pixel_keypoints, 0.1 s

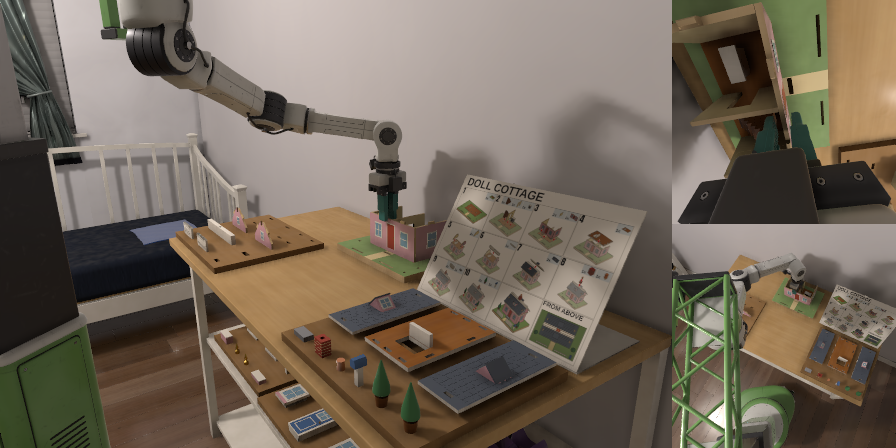R 144 -24 1415, 3 96 29, -86 18 -49, 20. Base. Camera 1314, -3 -96 -29

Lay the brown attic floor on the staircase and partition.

R551404482557467482545470482
